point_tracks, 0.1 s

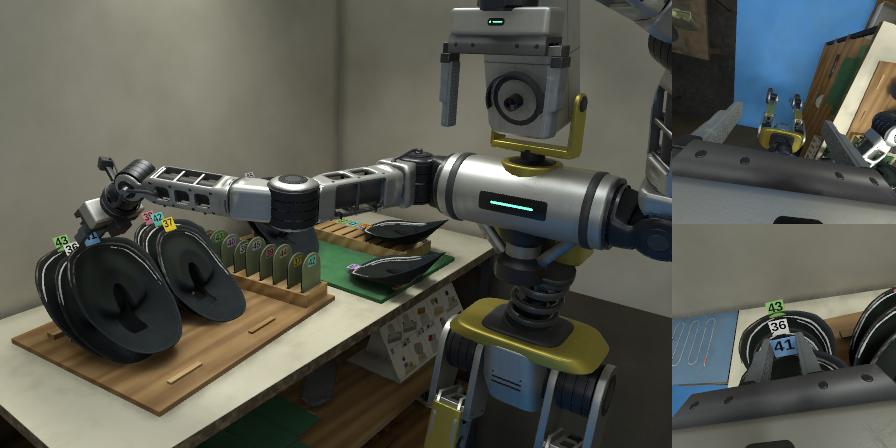R -490 22 1167, -65 47 59, 54 -26 80, 31. L 183 -118 669, -1 95 31, -78 -20 60, 110. Base. Camera 628, 1 -95 -31
0: (115.0, 204.1, 1.097)
1: (77.6, 237.4, 1.147)
2: (99.9, 230.4, 1.188)
10: (505.9, 7.8, 0.631)
11: (444.7, 114.5, 0.707)
12: (552.2, 125.9, 0.630)
base: (0.000, 0.000, 0.000)

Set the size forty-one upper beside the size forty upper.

0: (137.5, 190.1, 1.109)
1: (108.2, 224.5, 1.171)
2: (116.7, 222.0, 1.187)
10: (506.4, 7.7, 0.631)
11: (445.0, 114.3, 0.708)
12: (552.5, 125.9, 0.630)
